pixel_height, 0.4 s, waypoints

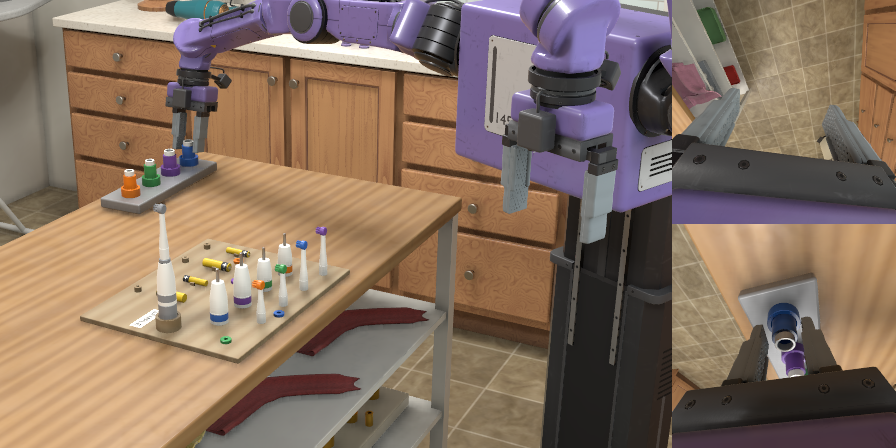R -299 680 2120, -10 98 -18, 88 0 -47, 39. L 224 408 1043, 0 100 0, 62 0 -79, 94. Base. Camera 742, 0 37 93, 100 0 0

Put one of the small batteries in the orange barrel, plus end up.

R187131103497517488493 L552213334500500500500 B500500500
